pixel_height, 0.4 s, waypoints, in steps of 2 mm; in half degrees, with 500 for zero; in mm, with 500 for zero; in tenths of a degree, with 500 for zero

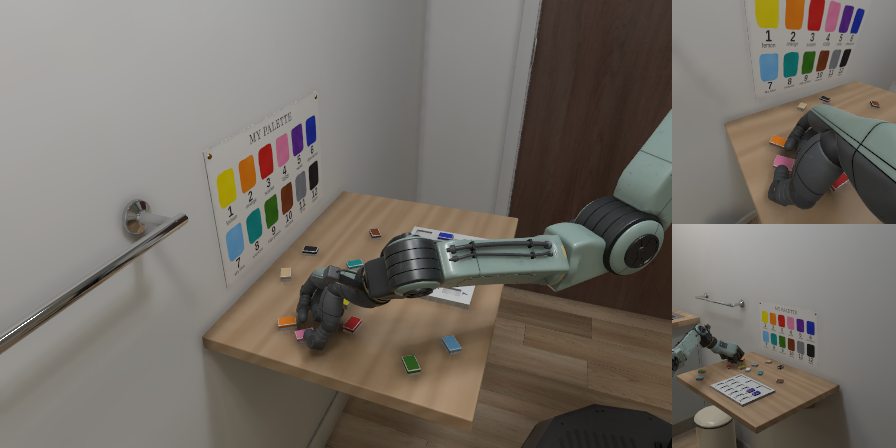R -73 558 633, -51 85 -13, -26 0 97, 15, tips 22 32 129, 23 80 130, 8 52 89, -14 49 79. Base. Camera 1375, -2 48 87, 100 3 0

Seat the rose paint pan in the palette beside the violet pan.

R304333405500500500493t500504500i501492500m500500499r500500500 B500500500
